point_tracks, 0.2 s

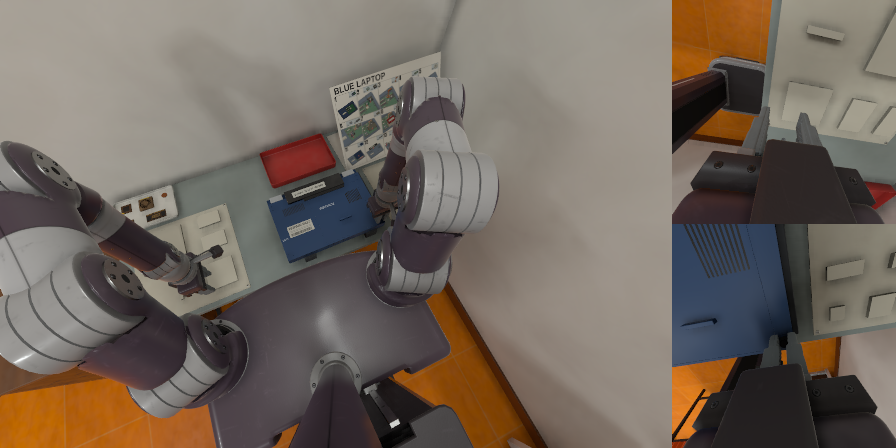R 144 -23 878, 0 41 91, 92 -36 16, 12. L -366 165 757, 0 41 91, -40 -84 38, 40. Base. Camera 862, 0 -40 -91
0: (385.3, 198.1, 0.769)
1: (374.6, 217.8, 0.876)
2: (383.4, 214.3, 0.881)
10: (183.9, 271.1, 0.648)
11: (203.5, 271.9, 0.769)
12: (208.1, 291.4, 0.746)
base: (0.000, 0.000, 0.000)

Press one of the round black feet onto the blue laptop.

0: (385.1, 198.4, 0.770)
1: (373.1, 218.6, 0.877)
2: (384.6, 214.0, 0.883)
10: (184.0, 270.9, 0.648)
11: (203.6, 271.7, 0.769)
12: (208.1, 291.2, 0.746)
